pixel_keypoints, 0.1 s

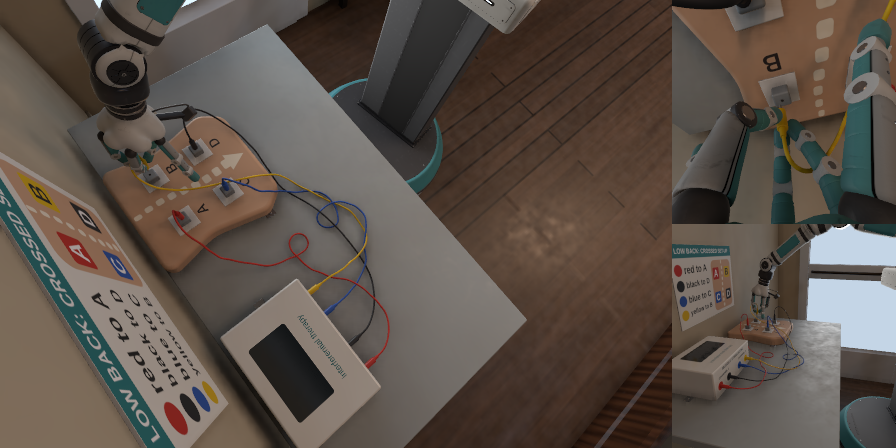R -389 -123 710, -30 46 83, -43 72 -55, 6, tips 0 -17 147, 99 -32 140, 6 6 149, -7 5 148, -95 -31 142. Base. Camera 804, 11 -28 -95

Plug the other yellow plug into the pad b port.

R295344501309403498302412503t500506497i504499497m495494496r506496497l500500500 B500500500
